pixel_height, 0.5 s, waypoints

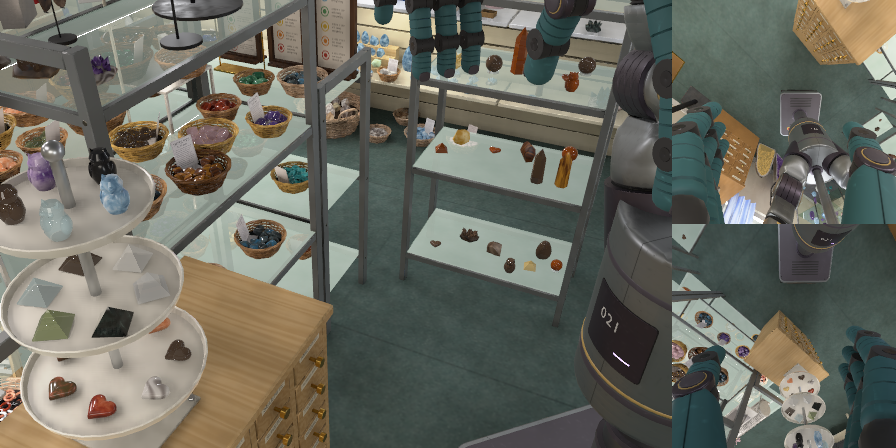R 111 333 958, 0 100 -1, 31 -1 -95, 202, tips 0 -119 232, 37 116 235, 0 116 235, -37 116 235. L 248 258 535, 0 100 0, -31 0 95, 202, tips 0 120 232, 37 -117 234, 0 -117 234, -37 -117 234. Camera 889, -1 58 81, 100 1 0

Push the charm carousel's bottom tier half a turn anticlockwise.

R351126467449531523500 L616106631
